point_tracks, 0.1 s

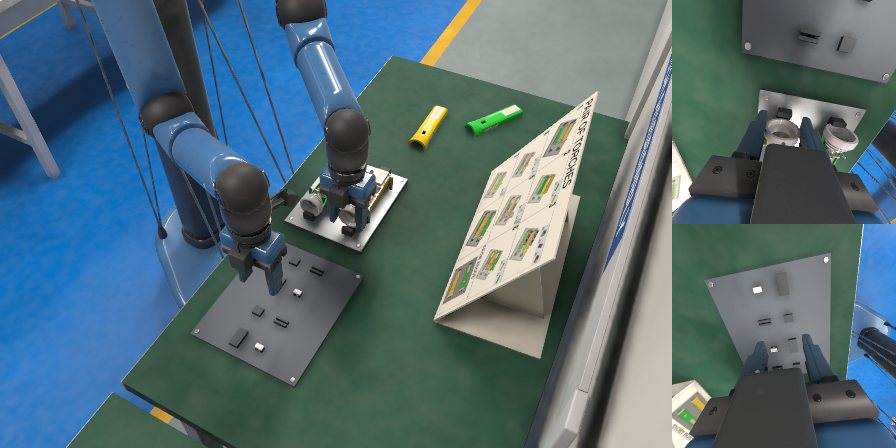R -130 95 1034, 2 66 76, -88 -35 33, 50. L 24 -10 1184, 2 66 75, -88 -34 32, 47. Base. Camera 940, -2 -66 -75
0: (250.4, 233.3, 0.943)
1: (276.7, 285.8, 1.022)
2: (242.4, 270.4, 1.045)
10: (346.5, 173.9, 1.094)
11: (331.9, 212.1, 1.195)
12: (362.2, 223.6, 1.173)
base: (0.000, 0.000, 0.000)

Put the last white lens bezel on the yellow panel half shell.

0: (250.5, 233.2, 0.943)
1: (276.8, 285.7, 1.022)
2: (242.5, 270.4, 1.045)
10: (346.8, 174.8, 1.097)
11: (333.5, 213.3, 1.197)
12: (361.1, 223.8, 1.177)
